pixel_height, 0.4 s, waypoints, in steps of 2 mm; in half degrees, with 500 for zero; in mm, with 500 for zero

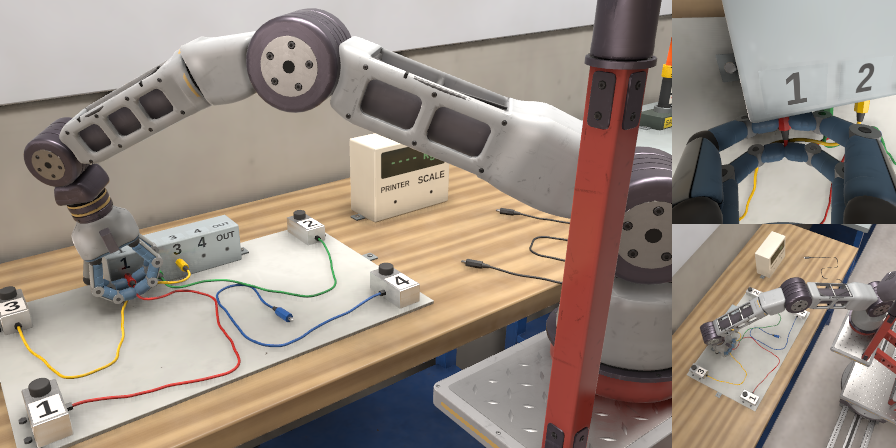R -335 490 882, 21 97 15, 85 -25 46, 7, tips 17 -11 130, 18 12 130, -18 7 130, -18 -6 131. Camera 1398, -1 40 92, 100 3 0

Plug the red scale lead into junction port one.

R135289454500500500520t501490501i500510500m500515500r500485500
